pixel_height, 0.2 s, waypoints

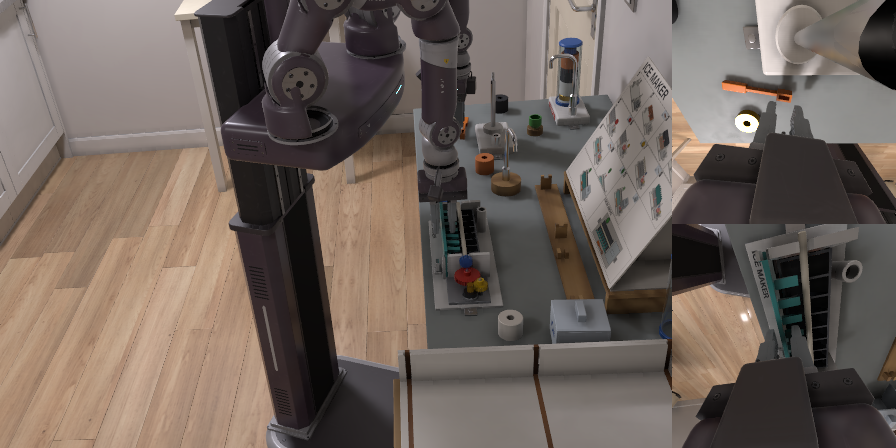R 123 924 1350, 0 100 0, 100 0 -6, 22. L 215 941 1848, 0 100 0, -24 0 -97, 24. Base. Camera 993, -6 55 83, 99 11 0

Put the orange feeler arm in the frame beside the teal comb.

R443223071500500500500 L457119051500500500518 B500500500
